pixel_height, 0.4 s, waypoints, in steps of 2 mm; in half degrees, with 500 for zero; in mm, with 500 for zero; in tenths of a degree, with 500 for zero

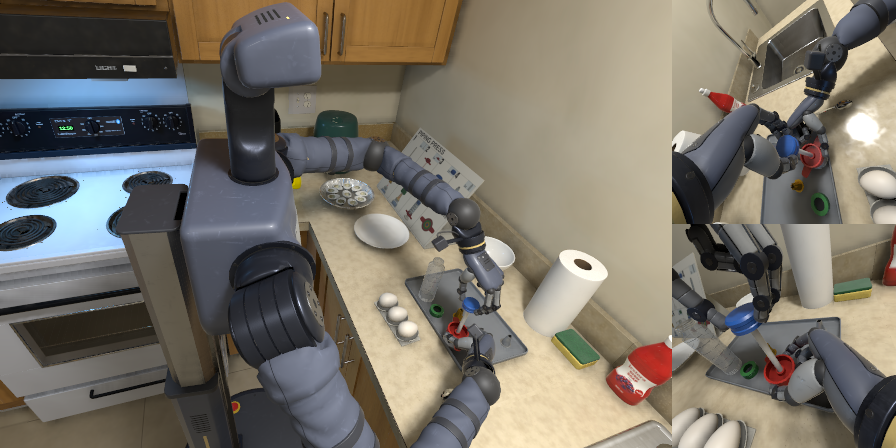R 386 759 565, -29 56 78, 94 0 35, 31, tips 15 15 124, 15 77 125, 6 45 63, -10 43 56, -22 42 51. L 383 644 567, 0 100 0, -64 0 77, 32, tips 16 -23 124, 23 -69 125, 7 -71 125, -10 -42 56, -22 -41 51. Base. Camera 1719, 5 61 79, 100 -9 0

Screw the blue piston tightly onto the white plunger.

R458332479500500500485t499521496i502479496r500500500l501499501 L471302537500577501485t501482496i499508498m500511497r499499499l501501501 B500500500
